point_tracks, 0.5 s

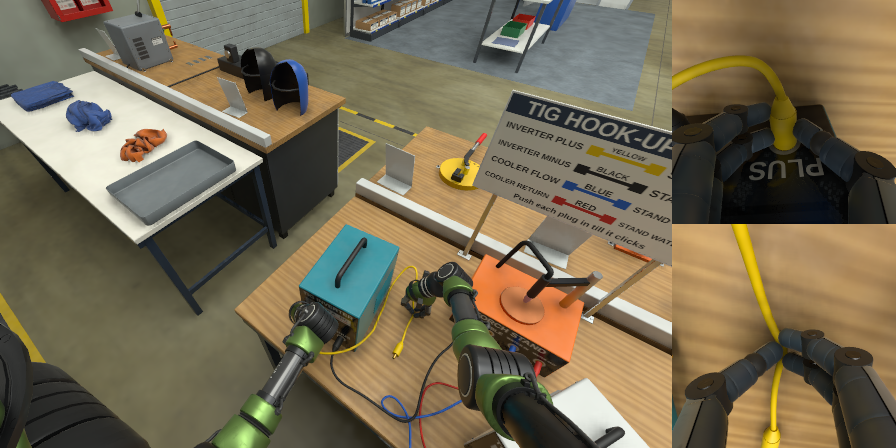R 262 289 1022, 3 68 73, 95 21 -23, 0, tips 0 -10 146, 12 4 146, -12 5 147. L -74 316 940, 10 53 84, -76 -51 41, 15, tips 0 15 144, 12 -18 147, -12 -14 146. Base. Camera 978, 0 -67 -74
0: (420.3, 291.4, 0.934)
1: (411.0, 309.3, 1.025)
2: (417.0, 311.0, 1.020)
3: (0.000, -0.010, 0.146)
4: (0.012, 0.004, 0.146)
5: (-0.012, 0.005, 0.147)
10: (303.4, 315.6, 0.839)
11: (306.6, 322.9, 0.947)
12: (314.8, 330.3, 0.933)
13: (0.000, 0.015, 0.144)
14: (0.012, -0.018, 0.147)
15: (-0.012, -0.014, 0.146)
base: (0.000, 0.000, 0.000)

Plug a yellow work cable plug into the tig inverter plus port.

0: (420.2, 291.6, 0.934)
1: (405.7, 308.0, 1.028)
2: (422.4, 312.5, 1.016)
3: (0.000, -0.024, 0.146)
4: (0.012, 0.029, 0.147)
5: (-0.012, 0.024, 0.147)
10: (303.2, 316.6, 0.838)
11: (304.8, 322.3, 0.949)
12: (316.3, 332.8, 0.929)
13: (0.000, 0.024, 0.144)
14: (0.012, -0.024, 0.147)
15: (-0.012, -0.024, 0.146)
